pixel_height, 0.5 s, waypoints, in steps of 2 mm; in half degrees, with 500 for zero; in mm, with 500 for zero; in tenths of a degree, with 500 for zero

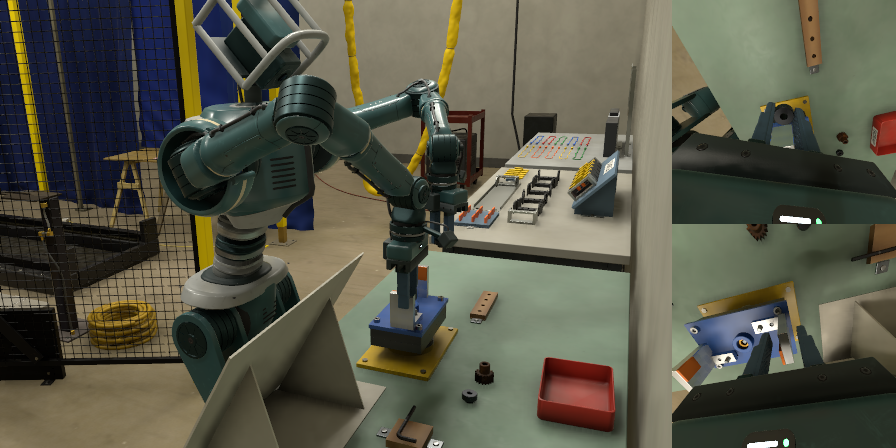R 124 462 1095, -1 100 -1, -42 -1 -91, 35. L 228 421 1331, 0 100 -1, 62 0 -79, 25. Base. Camera 1434, -1 27 96, 100 3 0

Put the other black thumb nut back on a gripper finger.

R443295502500500500505 L407259501500499500475
